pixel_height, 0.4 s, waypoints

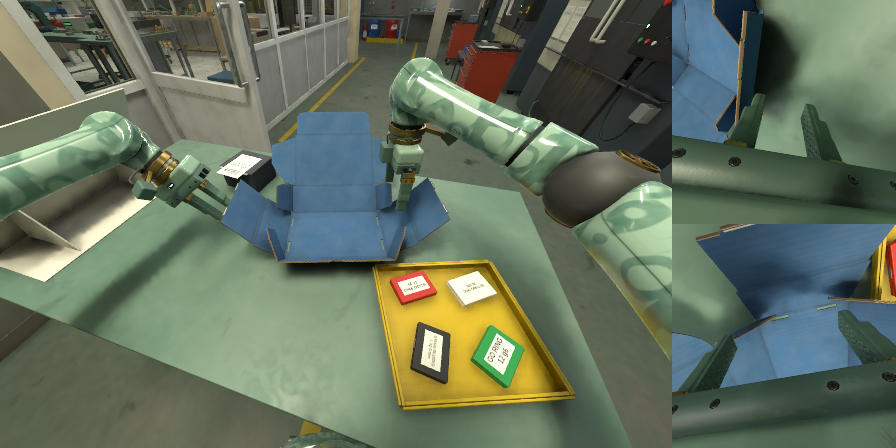R 140 327 427, 1 100 -7, 4 -7 -100, 110. L -260 350 384, 60 80 1, -80 60 -2, 40. Base. Head 0 46. Camera 440, 0 72 69, 100 0 0

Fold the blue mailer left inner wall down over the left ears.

R393193103500500500500 L223209090 B500500500 E501500
